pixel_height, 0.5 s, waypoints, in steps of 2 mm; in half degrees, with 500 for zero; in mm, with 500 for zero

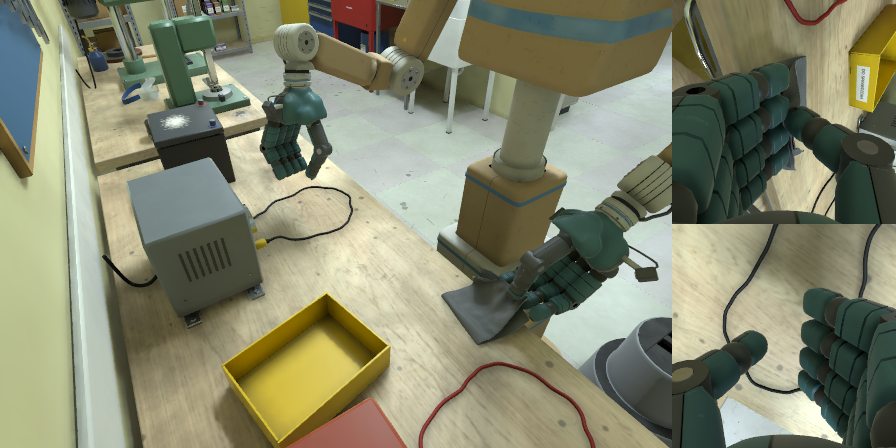R -109 473 809, -5 96 -26, -87 9 49, 30, tips 0 -29 180, 43 26 183, 14 26 183, -14 26 183, -43 26 183. L 308 555 477, -72 64 -26, -61 -77 -21, 0, tips 0 15 181, 43 -6 184, 14 -6 184, -14 -6 184, -43 -6 184. Camera 1514, -3 63 78, 100 6 0

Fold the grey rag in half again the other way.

R300165521500500500501t500499500i500500500m500500500r500500500l500500500 L524284489505502486500t500490496i500505498m500505498r500505498l500505498
